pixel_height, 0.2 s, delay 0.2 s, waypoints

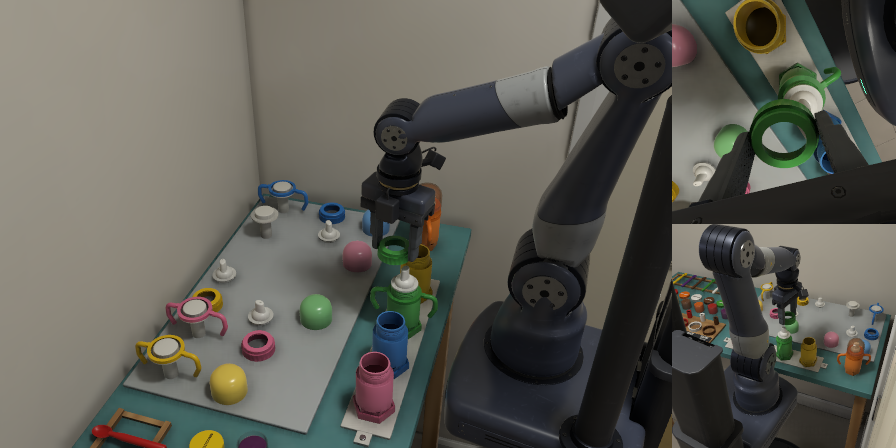R 89 706 929, -1 100 0, 85 1 -53, 57. Base. Camera 883, -1 58 82, 100 1 0

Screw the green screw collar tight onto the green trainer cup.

R405255165500492500497 B500500500
